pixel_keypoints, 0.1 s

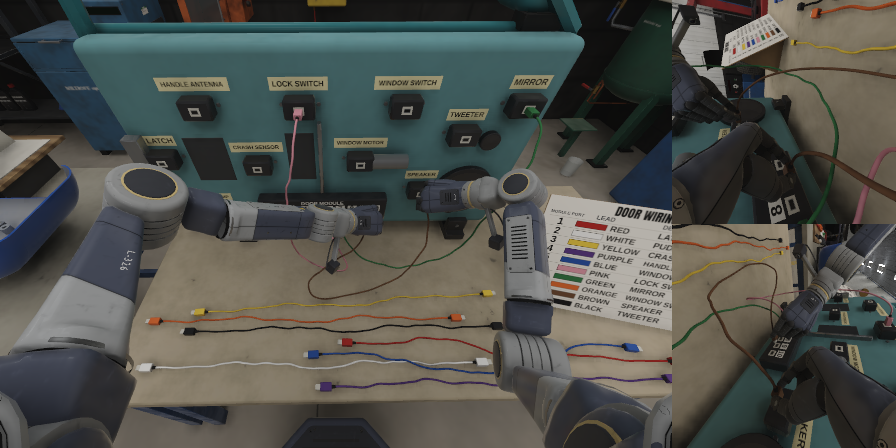R 237 -53 718, 0 -6 100, -100 6 0, 4, tips 17 32 125, 17 59 126, 7 45 63, -11 43 56, -22 42 51. L 82 3 775, 1 -6 100, -100 -2 1, 4, tips 15 -32 124, 16 -59 126, 6 -45 63, -10 -42 56, -22 -41 51. Base. Head 0 48. Camera 711, 0 -67 -75

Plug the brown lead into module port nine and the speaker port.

R605464510590465509584465509t502518494i502482493m500500500r500500500l500500500 L532501509524496508530496508t502483494i503516494m500500500r500500500l500500500 E501500
